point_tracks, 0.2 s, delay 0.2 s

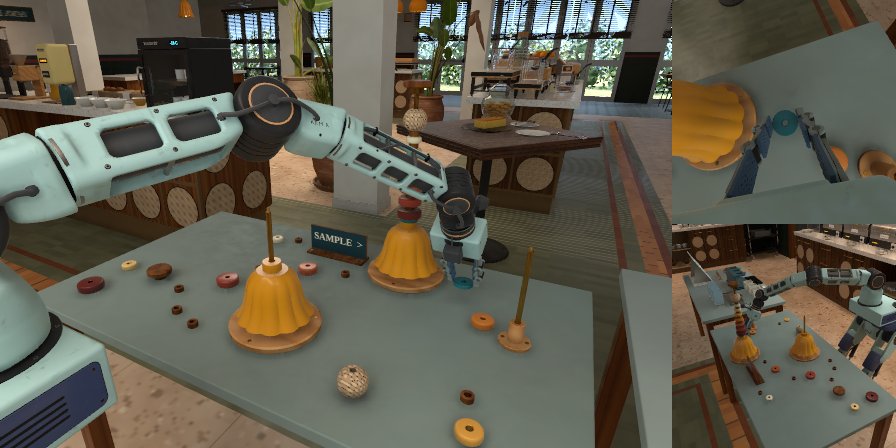R 283 113 943, 29 60 75, 86 19 -48, 42. Base. Camera 524, 0 -93 -38
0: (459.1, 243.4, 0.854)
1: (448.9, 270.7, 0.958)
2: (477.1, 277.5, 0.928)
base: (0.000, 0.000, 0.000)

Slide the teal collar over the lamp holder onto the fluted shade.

0: (441.9, 211.7, 0.794)
1: (423.0, 245.3, 0.895)
2: (448.9, 247.3, 0.886)
